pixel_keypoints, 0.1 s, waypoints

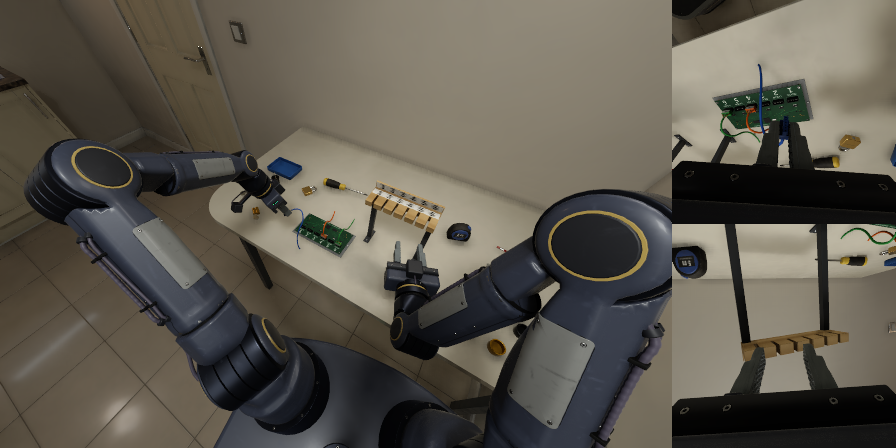R 183 62 614, 18 -64 75, -98 -14 11, 43. L -163 -43 790, 35 45 82, -59 -57 57, 10. Camera 733, 0 -63 -78

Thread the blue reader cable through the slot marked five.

R574594500584538500558532500 L436438444453473446457478452
